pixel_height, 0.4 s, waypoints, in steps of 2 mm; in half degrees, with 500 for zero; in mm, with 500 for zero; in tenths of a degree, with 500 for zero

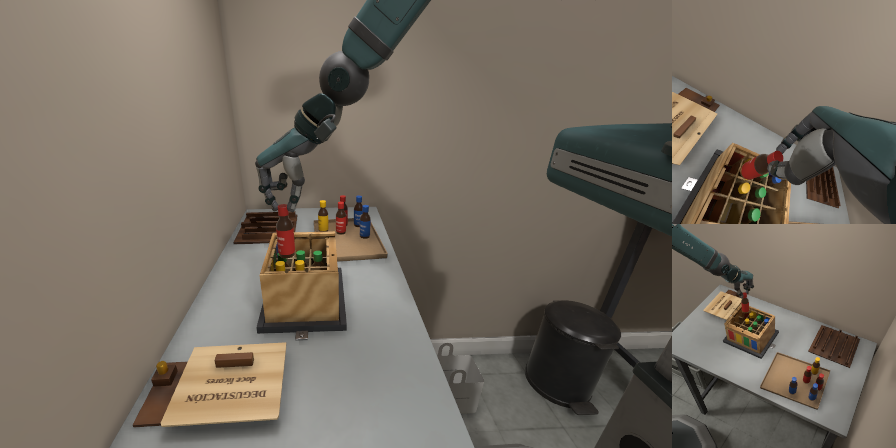R -101 211 545, 0 100 0, -97 0 23, 7, tips 15 30 124, 16 60 126, 7 44 69. Base. Camera 1254, 0 42 91, 100 1 0

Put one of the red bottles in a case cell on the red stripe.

R271208521500496500493t502504499i500496499m500500499
